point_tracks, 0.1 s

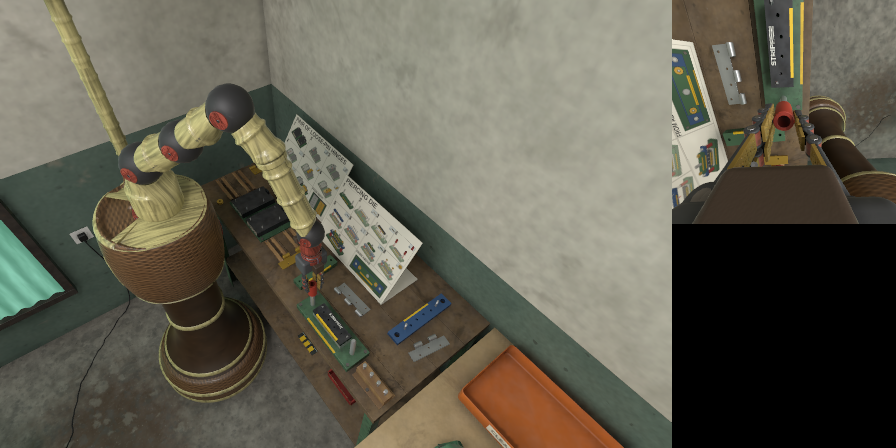R -81 206 1393, -3 65 76, -80 44 -41, 30. Base. Camera 2173, 3 -65 -76
0: (310.6, 263.3, 1.301)
1: (317.2, 279.8, 1.403)
2: (305.0, 287.2, 1.382)
base: (0.000, 0.000, 0.000)

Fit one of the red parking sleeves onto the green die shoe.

0: (310.5, 263.7, 1.303)
1: (313.4, 282.4, 1.398)
2: (308.6, 285.4, 1.390)
